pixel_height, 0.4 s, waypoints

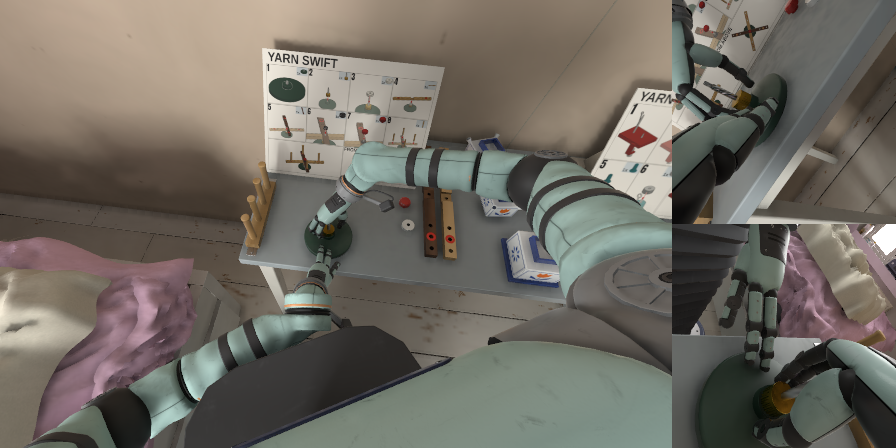R 9 632 344, 1 100 1, -88 2 -47, 37, tips 13 14 104, 18 64 106, 3 64 105. L -21 670 218, -13 99 6, -19 3 -98, 24, tips 46 -87 63, 22 -121 81, 3 -128 86. Base. Camera 671, 3 87 49, 100 -4 0

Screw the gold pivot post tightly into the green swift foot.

R328228040498398501500t500500500i500500500m500499500 L315285000497500501485i500500500m502508508 B500500500
